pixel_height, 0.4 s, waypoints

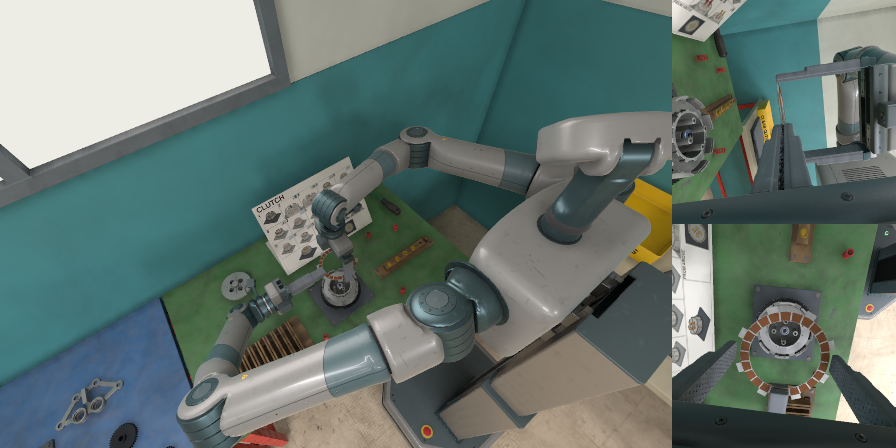R -61 829 482, -1 100 0, 53 1 -85, 122. L -109 838 450, 84 0 54, 0 -100 0, 2. Base. Camera 1065, -6 80 60, 100 8 0

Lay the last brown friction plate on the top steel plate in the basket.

R336261237500500500482 L320272227500500500498 B500500500
